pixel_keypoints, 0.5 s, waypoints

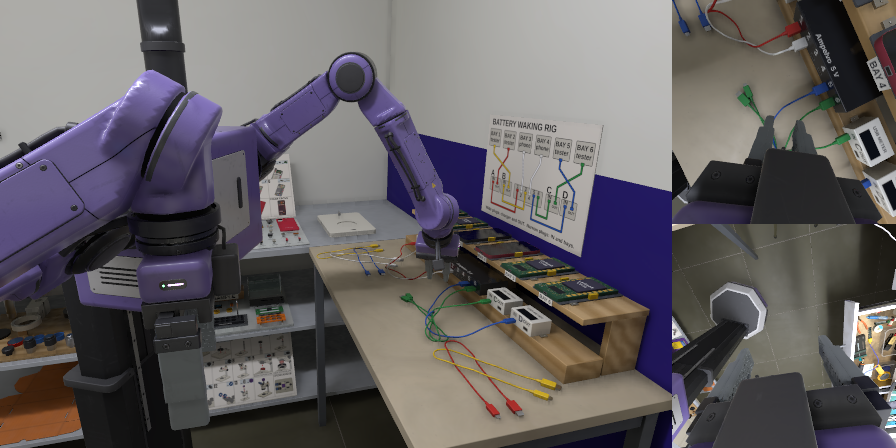R -126 132 390, 1 95 30, 21 29 -93, 94. L 256 124 1087, 17 72 67, 93 10 -35, 29. Base. Camera 556, -1 -95 -30

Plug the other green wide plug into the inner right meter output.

R344530501 L592514544585561557570565527 B500500500
